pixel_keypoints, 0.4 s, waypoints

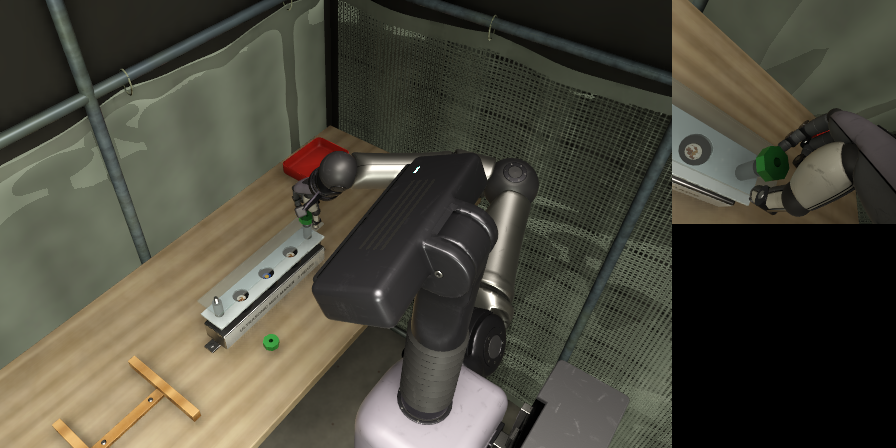R -58 -15 1213, 2 72 70, -58 -56 59, 27, tips 12 12 105, 12 67 106, 5 37 62, -8 34 55. Base. Camera 977, -1 -71 -71

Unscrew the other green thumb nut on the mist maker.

R467418499465499497476474503t500501500i500500500m500500500r500500500 B500500500
